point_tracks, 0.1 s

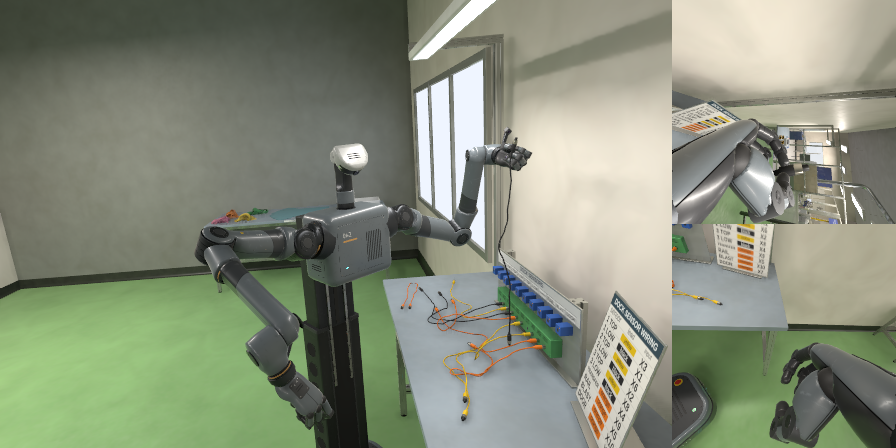R -63 456 1005, -1 81 59, 83 34 -44, 12, tips 18 26 107, 26 66 109, 6 44 75, -13 40 67. L 552 -235 1305, -52 -14 -84, -66 -56 50, 1, tips 16 -33 107, 25 -56 110, 6 -44 64, -13 -42 57. Base. Camera 849, -9 -97 -22
0: (307.5, 384.5, 0.934)
1: (303.4, 409.8, 1.012)
2: (314.2, 417.0, 0.998)
3: (0.018, 0.026, 0.107)
4: (0.026, 0.066, 0.109)
5: (0.006, 0.044, 0.075)
6: (-0.013, 0.040, 0.067)
10: (518.1, 158.1, 1.406)
11: (509.5, 146.1, 1.310)
12: (515.3, 149.2, 1.300)
13: (0.016, -0.033, 0.107)
14: (0.025, -0.056, 0.110)
15: (0.006, -0.044, 0.064)
16: (-0.013, -0.042, 0.057)
base: (0.000, 0.000, 0.000)

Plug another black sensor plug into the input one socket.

0: (307.5, 384.5, 0.934)
1: (303.4, 409.8, 1.012)
2: (314.3, 417.1, 0.998)
4: (0.026, 0.067, 0.109)
5: (0.006, 0.044, 0.074)
6: (-0.013, 0.040, 0.068)
10: (518.1, 158.0, 1.406)
11: (509.5, 146.1, 1.310)
12: (515.2, 149.1, 1.300)
13: (0.019, -0.044, 0.102)
14: (0.024, -0.044, 0.102)
16: (-0.013, -0.041, 0.057)
